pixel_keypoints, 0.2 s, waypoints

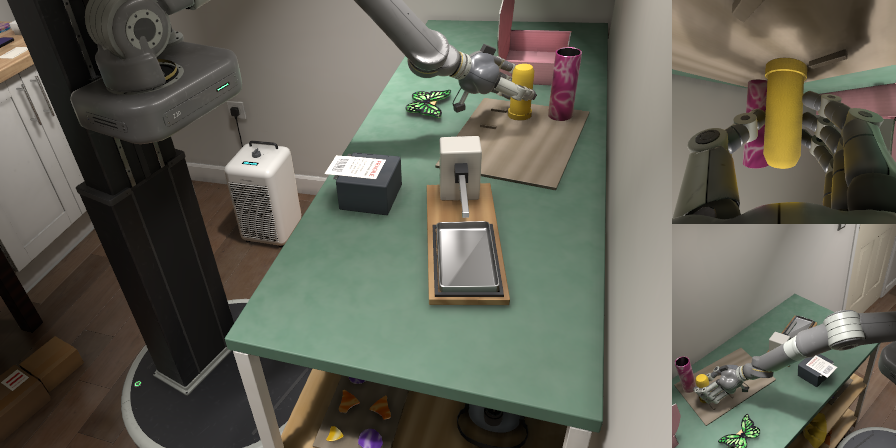R 451 -334 1464, 88 17 44, -28 -55 78, 47, tips 0 -36 176, 30 32 178, 0 34 178, -30 31 178. Base. Camera 750, -10 -79 -60

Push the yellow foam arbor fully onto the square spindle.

R644276500689305498673288502t500499500i500500500m500501500r500495500 B500500500
